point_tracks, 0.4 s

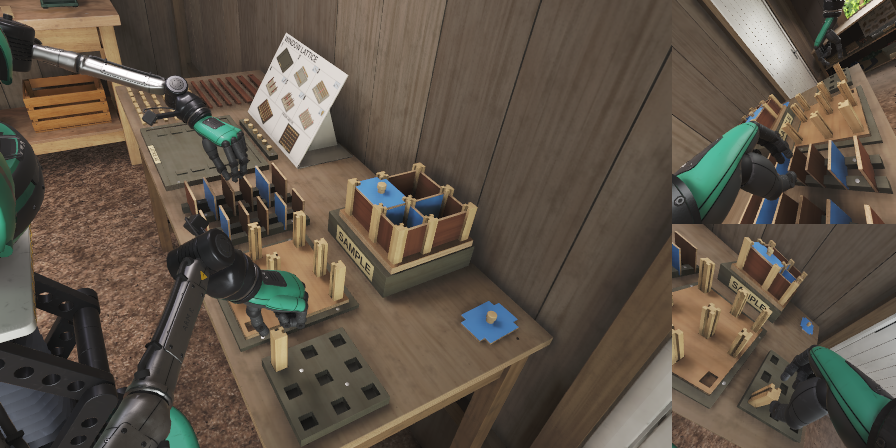R -92 159 728, -6 79 61, 87 -26 42, 19, tips 15 23 124, 15 71 125, 7 43 74, -10 40 66, -21 39 60. L -240 -113 1045, 23 87 43, -82 -7 57, 18, tips 15 -30 124, 24 -63 125, 6 -64 125, -10 -40 66, -21 -39 60. Base. Camera 703, 6 -79 -61
0: (275.8, 267.4, 0.654)
1: (265.9, 326.7, 0.719)
2: (288.6, 318.0, 0.736)
3: (0.015, 0.023, 0.124)
4: (0.015, 0.071, 0.125)
5: (0.007, 0.043, 0.074)
6: (-0.010, 0.040, 0.066)
7: (-0.021, 0.039, 0.060)
10: (212.5, 123.3, 0.993)
11: (225.0, 173.8, 1.056)
12: (236.4, 173.9, 1.034)
13: (0.015, -0.030, 0.124)
14: (0.024, -0.063, 0.125)
15: (0.006, -0.064, 0.125)
16: (-0.010, -0.040, 0.066)
17: (-0.021, -0.039, 0.060)
base: (0.000, 0.000, 0.000)

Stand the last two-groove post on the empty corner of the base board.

0: (276.0, 271.6, 0.659)
1: (266.4, 330.6, 0.723)
2: (288.9, 321.9, 0.740)
3: (0.015, 0.022, 0.124)
10: (212.5, 123.3, 0.993)
11: (224.9, 173.7, 1.056)
12: (236.5, 173.8, 1.034)
14: (0.024, -0.064, 0.126)
17: (-0.022, -0.039, 0.060)
